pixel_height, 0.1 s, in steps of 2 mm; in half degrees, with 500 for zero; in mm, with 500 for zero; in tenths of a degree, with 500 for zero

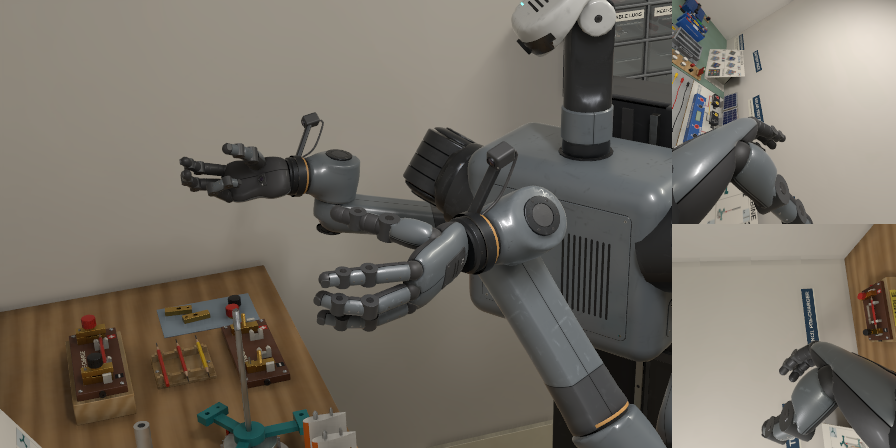R -230 598 1585, -51 -54 -67, -85 44 29, 65, tips 17 5 124, 27 86 125, 6 87 125, -13 40 67. L -28 480 997, -98 -17 7, 11 -23 97, 96, tips 17 13 122, 29 -106 123, 6 -107 125, -18 -107 121. Base. Camera 1819, -3 41 91, 100 6 0

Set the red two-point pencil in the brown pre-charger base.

R205167601455496485480t500511500i499489500m500488500r500500500 L336250670 B500500500
